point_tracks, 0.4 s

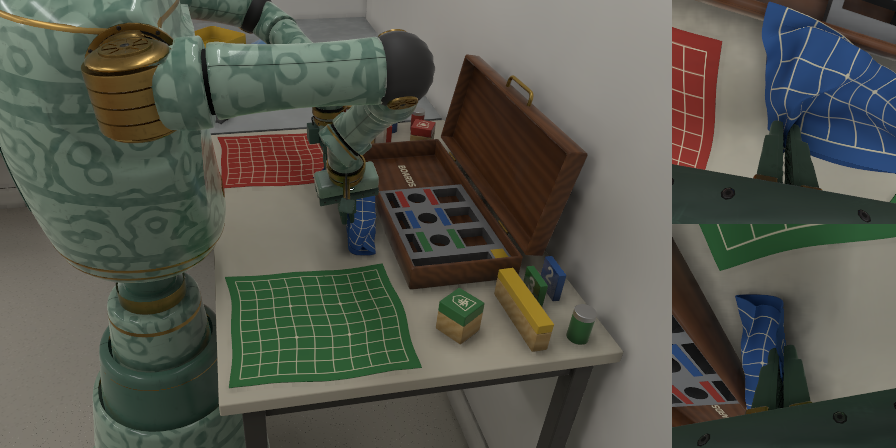R 22 -15 1208, 3 62 79, -97 20 -12, 3. L -15 -114 1337, 0 83 56, 21 55 -81, 4. Base. Camera 1537, 1 -83 -56
0: (345.3, 173.8, 1.113)
1: (351.8, 214.3, 1.209)
2: (340.5, 216.5, 1.206)
10: (328.2, 119.6, 1.269)
11: (329.4, 173.3, 1.327)
12: (327.1, 167.8, 1.347)
base: (0.000, 0.000, 0.000)

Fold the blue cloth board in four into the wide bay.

0: (318.1, 191.6, 1.121)
1: (331.1, 230.6, 1.215)
2: (321.3, 233.1, 1.214)
10: (307.2, 138.6, 1.283)
11: (309.2, 191.2, 1.340)
12: (307.2, 185.1, 1.361)
